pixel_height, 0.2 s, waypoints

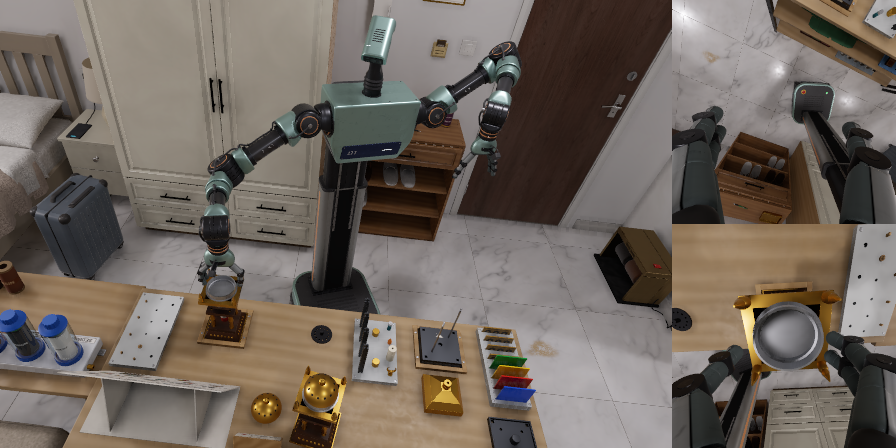R -259 1120 927, -1 100 2, -100 -1 7, 92, tips 0 -55 145, 12 54 147, -12 54 147. L 577 896 1304, 0 100 0, -96 0 -28, 126, tips 0 75 145, 12 -74 147, -12 -74 147. Base. Camera 1377, 6 67 74, 100 -9 0

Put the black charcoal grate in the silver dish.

R232279267499500499480t500509500i500488500m500488500 L473172481500500500500 B500500500
